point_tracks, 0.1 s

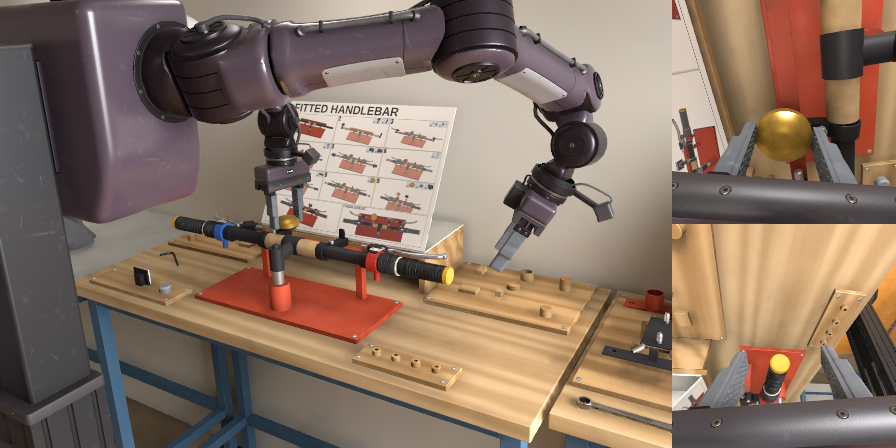R 265 48 1015, -43 79 44, -33 32 -89, 70. L -104 -10 1323, 5 95 32, -73 25 -63, 53. Base. Camera 545, -5 -95 -32
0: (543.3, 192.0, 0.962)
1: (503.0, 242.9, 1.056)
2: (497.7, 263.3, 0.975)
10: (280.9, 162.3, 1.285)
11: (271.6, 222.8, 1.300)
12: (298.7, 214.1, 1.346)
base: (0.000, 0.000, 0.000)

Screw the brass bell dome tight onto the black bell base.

0: (543.3, 192.3, 0.963)
1: (502.9, 243.1, 1.056)
2: (497.6, 263.5, 0.975)
10: (280.6, 162.0, 1.286)
11: (272.2, 222.4, 1.302)
12: (297.6, 214.0, 1.347)
